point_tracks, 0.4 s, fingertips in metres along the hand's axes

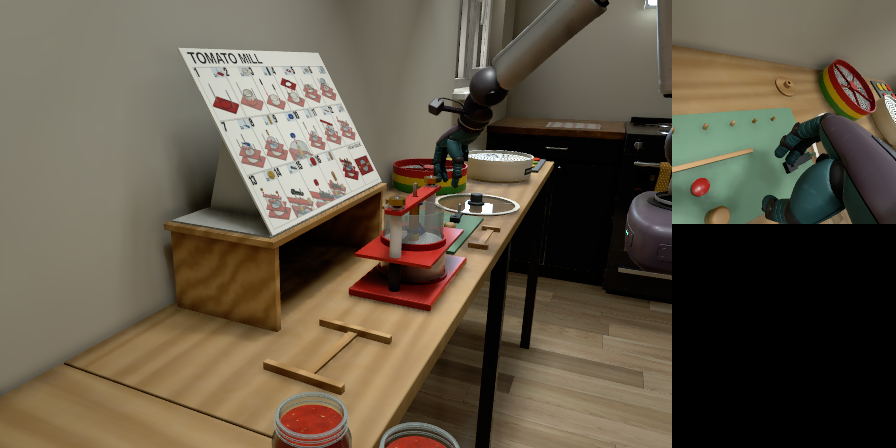R 256 -103 1223, 0 96 28, -30 -27 92, 42, tips 15 18 124, 24 75 126, 7 75 125, -10 40 66, -21 39 60. Base. Camera 395, 0 -96 -29
0: (450.5, 124.3, 1.189)
1: (454.2, 180.3, 1.195)
2: (440.9, 175.1, 1.251)
3 thumb: (0.015, 0.018, 0.124)
4 index: (0.024, 0.075, 0.126)
5 middle: (0.007, 0.075, 0.125)
6 ring: (-0.010, 0.040, 0.066)
7 little: (-0.021, 0.039, 0.060)
base: (0.000, 0.000, 0.000)

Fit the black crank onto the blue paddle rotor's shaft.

0: (454.1, 134.0, 1.237)
1: (461.0, 187.3, 1.247)
2: (441.3, 182.9, 1.295)
3 thumb: (0.015, 0.018, 0.125)
